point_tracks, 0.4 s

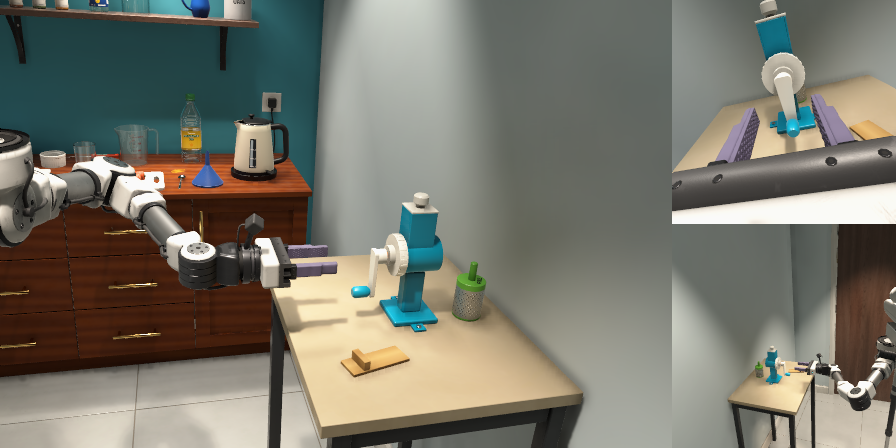R -19 64 1061, 96 -3 26, 25 37 -89, 60. Base. Camera 1417, 7 -93 -37
0: (257.9, 261.7, 1.029)
1: (319.4, 249.2, 1.096)
2: (329.9, 268.2, 1.025)
base: (0.000, 0.000, 0.000)

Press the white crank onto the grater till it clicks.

done
